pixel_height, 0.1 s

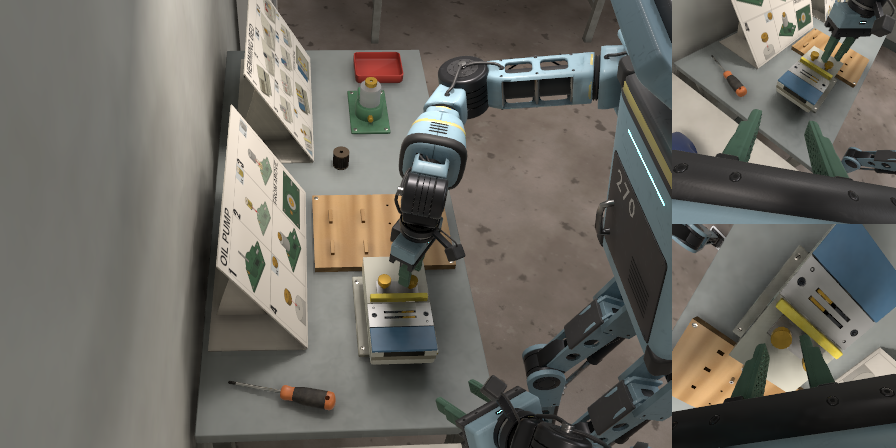R 172 1077 836, -1 100 0, -54 -1 -84, 36. L 214 975 522, -41 58 71, 87 0 50, 50. Base. Camera 1193, 2 75 66, 100 -3 0

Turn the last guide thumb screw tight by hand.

R408270121500445501500 L459396219 B500500500
